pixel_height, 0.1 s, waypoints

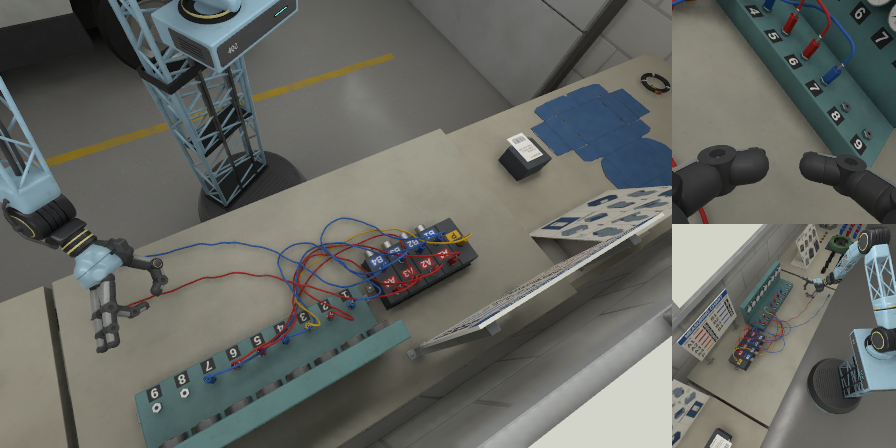R -378 779 176, 63 61 -48, -26 -42 -87, 23, tips 0 -24 158, 30 125 157, 0 22 160, -30 123 159. Base. Camera 907, 6 89 44, 100 -6 0

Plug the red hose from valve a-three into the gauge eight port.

R141300128504490518501t500499500i500500500m500500501r500503497 B500500500
